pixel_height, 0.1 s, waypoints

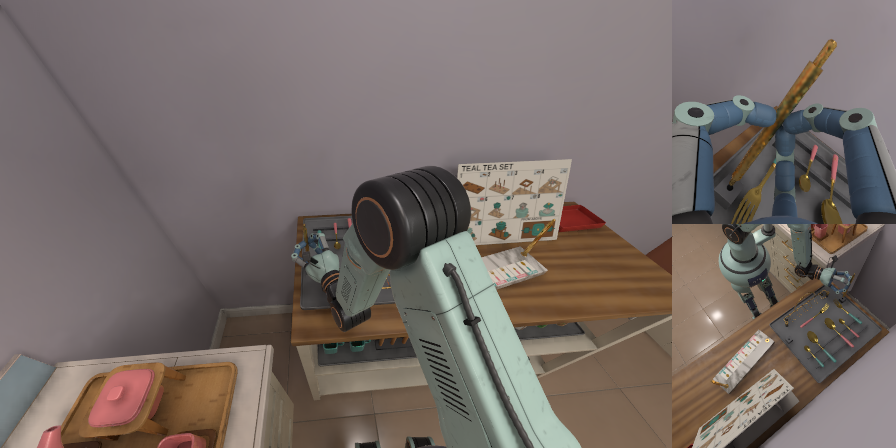R -86 522 475, -48 0 88, 88 -1 48, 7, tips 0 -16 132, 4 6 132, -9 6 130. Base. Head -3 44. Camera 673, 0 69 72, 100 0 0

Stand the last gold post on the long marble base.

R319232182499501500493t500506496i495494494m505496496 B500500500 E501500
